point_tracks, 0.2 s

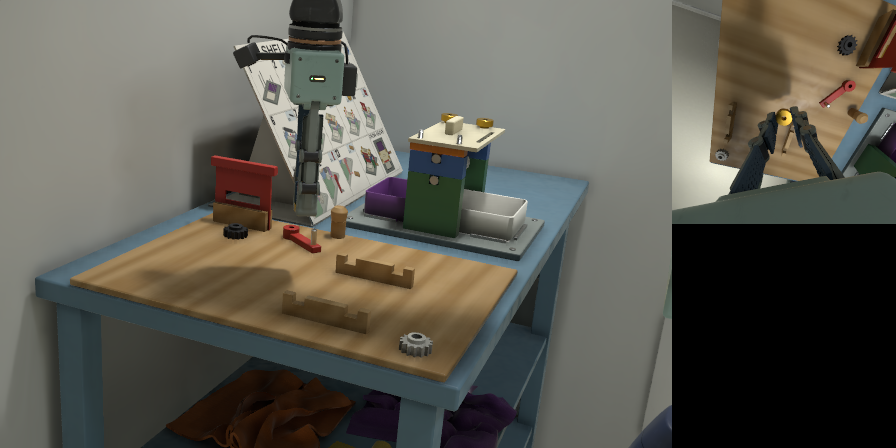R -38 -36 1026, -7 95 31, -14 -32 94, 25. Base. Camera 1262, 6 -95 -31
0: (310.4, 98.5, 0.989)
1: (306.5, 199.1, 1.005)
2: (302.9, 189.0, 1.047)
base: (0.000, 0.000, 0.000)

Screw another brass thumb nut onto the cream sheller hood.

0: (337.1, 83.9, 1.015)
1: (334.5, 179.8, 1.042)
2: (328.0, 175.8, 1.060)
